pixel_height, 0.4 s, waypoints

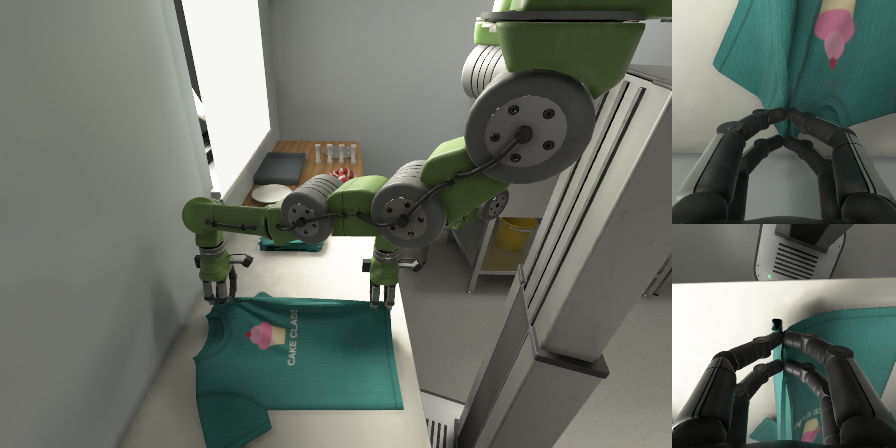R 120 622 612, 0 100 0, -3 0 -100, 0, tips 18 -8 144, 18 7 144, -18 8 144, -18 -8 144. L -290 621 623, -1 100 0, -2 0 -100, 0, tips 18 9 145, 18 -5 144, -18 -7 145, -18 6 144. Base. Camera 711, 0 53 85, 100 -1 0

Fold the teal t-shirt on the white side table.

R380298099t500523485i500466477m500465476r500535476 L223294100t500475485i500533477m500535475r500466476 B500500500
